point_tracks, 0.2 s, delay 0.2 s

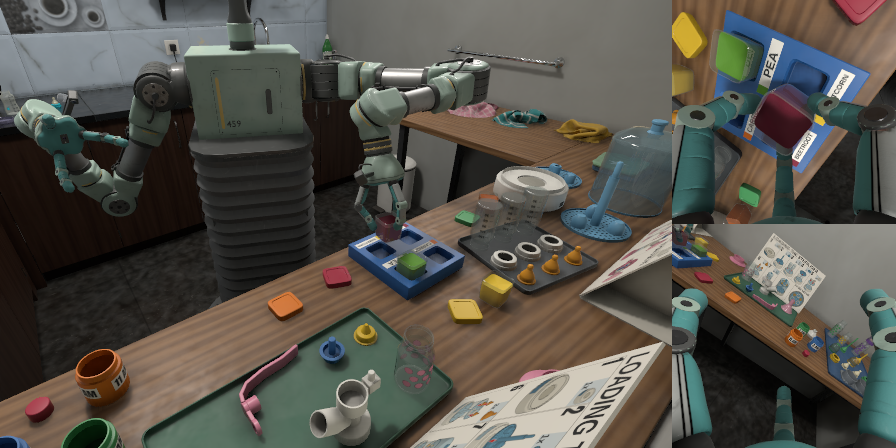R -524 -151 777, 76 40 -51, -64 34 -69, 142, tips 0 -82 147, 71 41 147, -71 41 147. L 116 -4 831, 17 96 21, -98 15 10, 50, tips 0 33 146, 27 -16 145, -30 -16 146. Base. Camera 528, 1 -85 -52
0: (57.9, 133.2, 0.838)
1: (121.1, 141.8, 0.833)
2: (33.9, 158.5, 0.722)
3: (0.000, -0.082, 0.147)
4: (0.071, 0.041, 0.147)
5: (-0.071, 0.041, 0.147)
10: (379.8, 167.2, 0.806)
11: (371.8, 223.7, 0.834)
12: (403.5, 218.9, 0.828)
13: (0.000, 0.033, 0.146)
14: (0.027, -0.016, 0.145)
15: (-0.030, -0.016, 0.146)
base: (0.000, 0.000, 0.000)

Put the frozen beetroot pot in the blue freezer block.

0: (58.1, 133.1, 0.838)
1: (121.3, 141.7, 0.833)
2: (34.1, 158.3, 0.722)
10: (400.0, 166.8, 0.846)
11: (398.6, 220.6, 0.872)
12: (421.6, 214.8, 0.874)
13: (0.000, 0.018, 0.140)
14: (0.012, -0.006, 0.139)
15: (-0.011, -0.003, 0.138)
base: (0.000, 0.000, -0.001)
